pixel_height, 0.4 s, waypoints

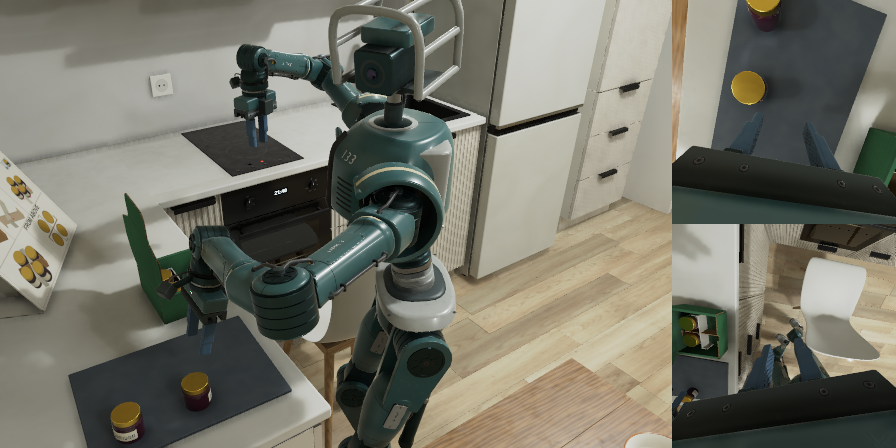R -204 536 1398, -1 100 0, 56 0 83, 30. L -268 737 857, -19 97 -12, -56 -1 83, 56. Base. Camera 839, 0 49 87, 100 0 0

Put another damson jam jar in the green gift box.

R257139302 L193364100500500500500
